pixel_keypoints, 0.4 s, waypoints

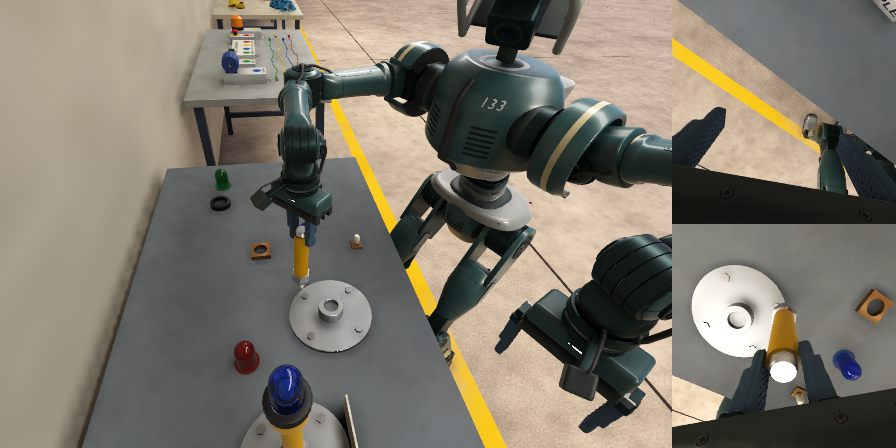R -69 23 708, -5 74 67, -81 -42 41, 30. L 271 204 452, -4 75 66, -57 -56 60, 110. Base. Camera 684, 4 -75 -66

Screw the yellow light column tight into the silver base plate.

R495468418503543441482540414 L754656501663674500756798501 B500500500
